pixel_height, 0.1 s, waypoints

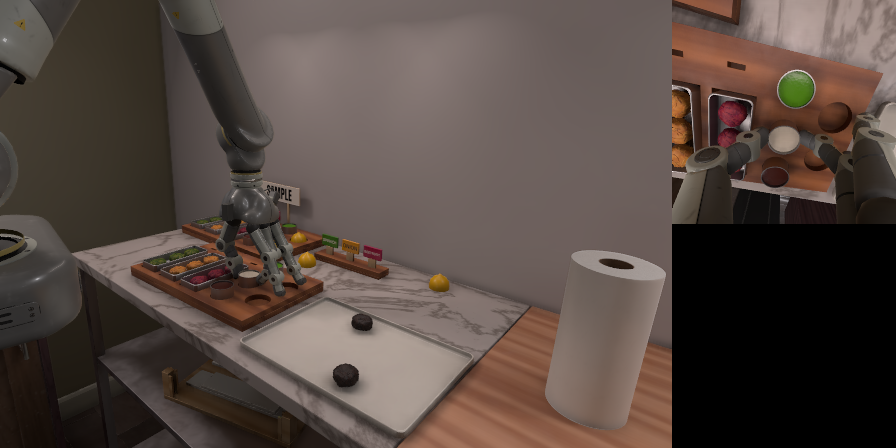R -164 344 812, 1 100 -2, 88 -2 -48, 36, tips 0 -31 175, 30 102 174, 0 28 178, -30 95 176. Base. Camera 392, 1 28 96, 100 -3 0

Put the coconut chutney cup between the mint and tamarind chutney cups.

R249271047501500499485t500526490i500506497m500460482r500500500 B500500500
